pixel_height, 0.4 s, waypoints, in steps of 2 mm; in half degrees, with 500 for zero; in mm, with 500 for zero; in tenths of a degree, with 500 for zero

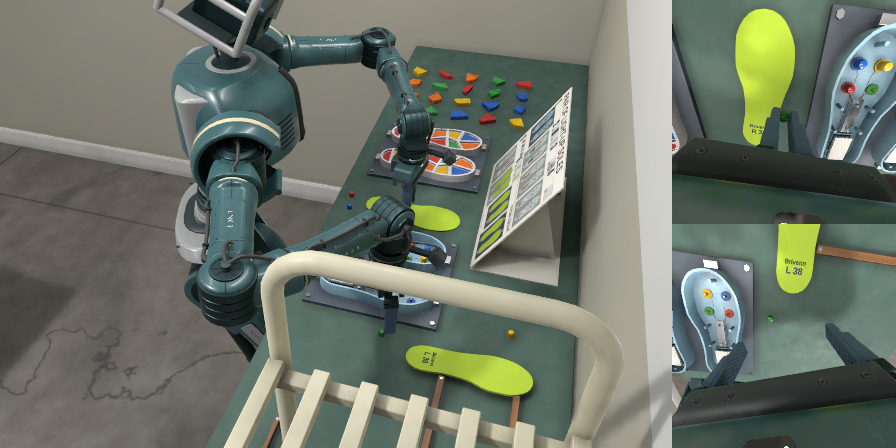R 74 877 799, -1 100 0, 4 0 -100, 110. L 153 934 1181, -1 100 0, -45 0 -89, 13. Base. Camera 1850, -2 65 76, 100 2 0

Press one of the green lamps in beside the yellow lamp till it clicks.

R386302486500500500500 L408226458499509500487 B500500500
